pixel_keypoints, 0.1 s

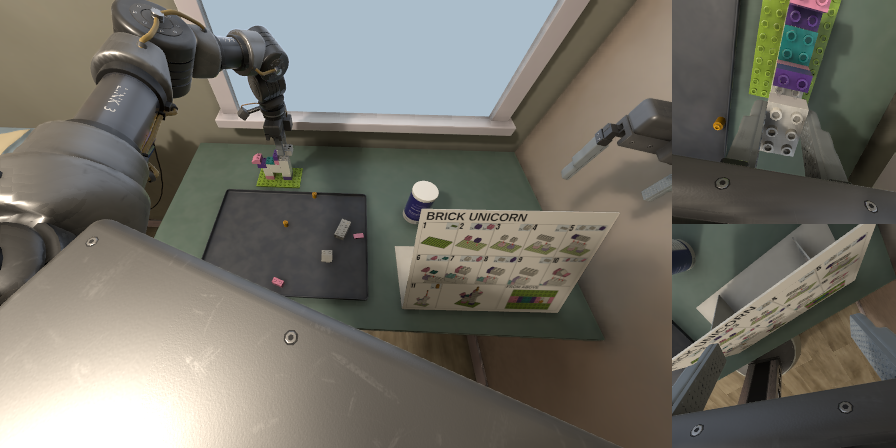R 456 -71 407, 0 52 85, 92 33 -20, 110. L -175 -249 798, 0 52 85, 6 -85 52, 30. Head 23 58. Camera 696, 0 -52 -85

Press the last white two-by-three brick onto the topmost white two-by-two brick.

R858338500 L439343517447384512445397518
